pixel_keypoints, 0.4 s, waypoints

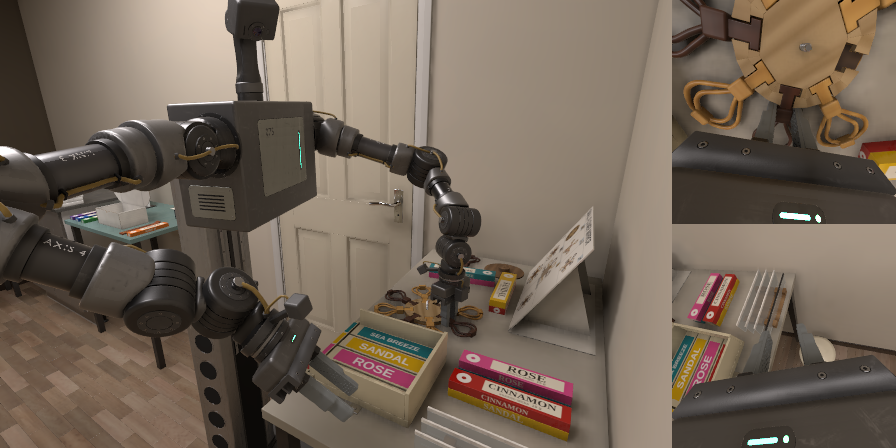R 12 235 498, 78 63 4, -19 30 -93, 36. L 313 266 1019, 4 95 30, 79 -21 57, 21. Base. Camera 1423, -4 -95 -30

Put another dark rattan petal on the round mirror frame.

R439676500 L613583500618635506604647494 B500500500
